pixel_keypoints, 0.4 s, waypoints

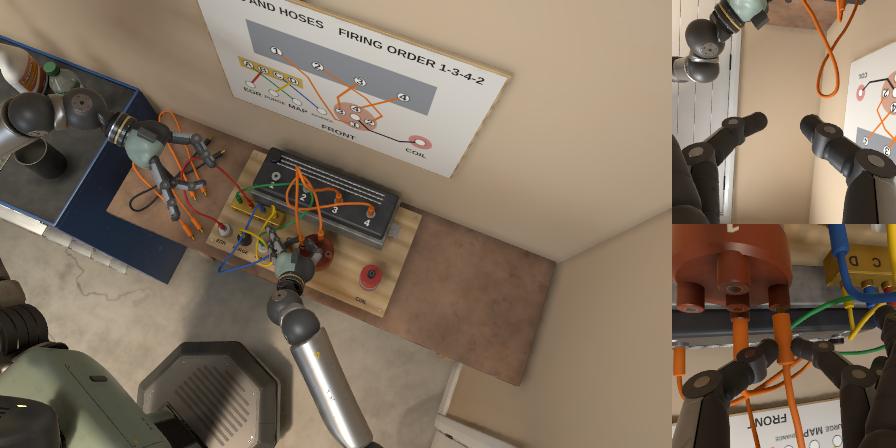R -85 44 1187, 9 -56 83, -99 -13 1, 7, tips 0 -12 143, 23 78 145, 0 12 145, -23 84 143. L -258 -102 935, 84 45 30, 37 -89 28, 27, tips 0 23 145, 23 -100 132, 0 -22 146, -23 -102 130. Base. Camera 1309, 0 -29 -96

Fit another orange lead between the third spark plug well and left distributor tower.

R458575518469531517462529517t500537474i500500500m500448451r500504497 L309375499372408498362434500t500500500i500496497m500499500r500500500 B500500500
